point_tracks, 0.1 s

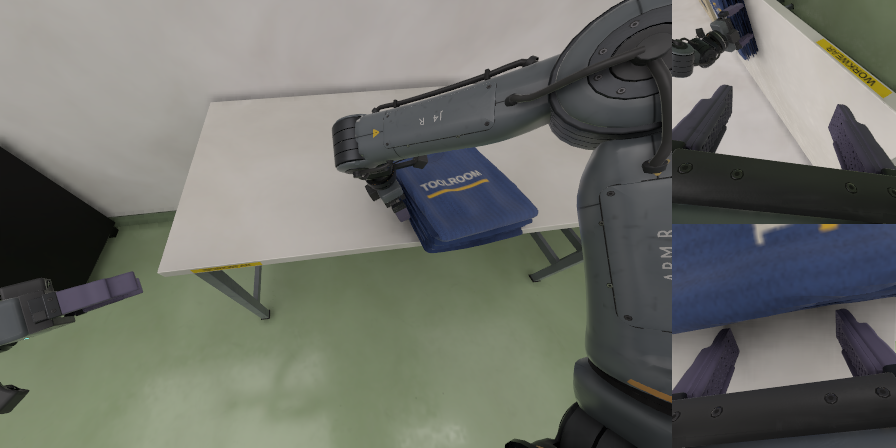R 164 -60 615, 46 36 81, 29 80 -52, 94. L -337 101 366, 72 -24 65, -59 28 76, 94. Base. Head -23 57. Camera 1317, 0 -54 -84
0: (382.0, 178.1, 0.518)
1: (386.2, 186.1, 0.645)
2: (403.9, 217.5, 0.586)
10: (5.0, 323.7, 0.287)
11: (131.9, 287.0, 0.409)
12: (124.4, 282.2, 0.322)
base: (0.000, 0.000, 0.000)
head: (-0.399, 0.999)

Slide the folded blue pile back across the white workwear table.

0: (387.4, 176.7, 0.521)
1: (391.0, 184.7, 0.648)
2: (408.9, 215.8, 0.588)
10: (5.5, 323.6, 0.288)
11: (132.2, 286.9, 0.409)
12: (124.8, 282.1, 0.323)
